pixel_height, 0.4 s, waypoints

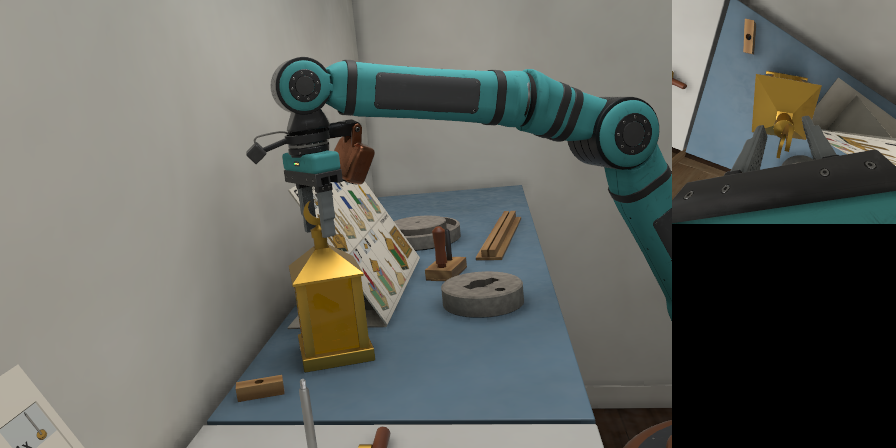R -56 226 1035, 0 100 0, -50 0 87, 50. Camera 445, -3 21 98, 99 13 0

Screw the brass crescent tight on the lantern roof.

R318226219500427500501
